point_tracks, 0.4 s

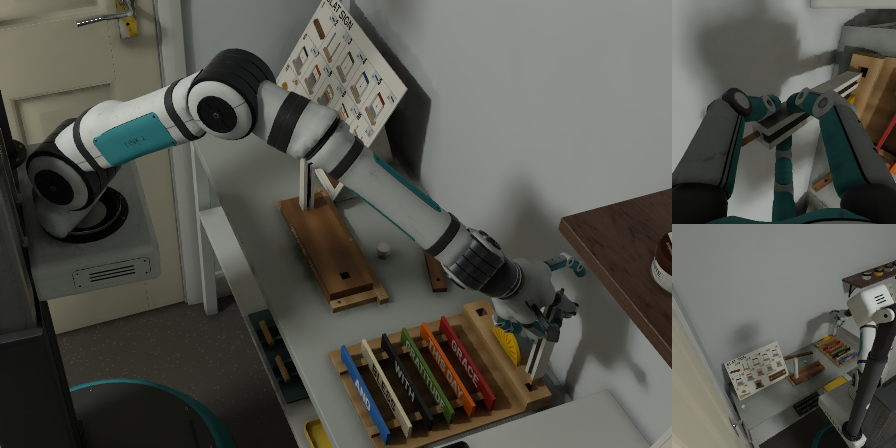R 349 137 1506, 62 34 70, -71 -12 69, 58, tips 0 -19 147, 18 -6 148, 42 58 147, -12 16 147, -68 -22 147. Base. Camera 1360, 4 -73 -69
0: (516.6, 286.2, 1.422)
1: (574.8, 313.1, 1.479)
2: (532.2, 304.1, 1.533)
3: (0.000, -0.019, 0.147)
4: (0.018, -0.006, 0.148)
5: (0.042, 0.058, 0.147)
6: (-0.012, 0.016, 0.147)
7: (-0.068, -0.022, 0.147)
base: (0.000, 0.000, 0.000)

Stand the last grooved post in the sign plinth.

0: (512.1, 274.2, 1.417)
1: (564.6, 299.7, 1.483)
2: (528.8, 295.6, 1.524)
3: (0.000, -0.017, 0.146)
4: (0.013, -0.003, 0.146)
5: (0.042, 0.058, 0.146)
6: (-0.007, 0.008, 0.142)
7: (-0.069, -0.022, 0.147)
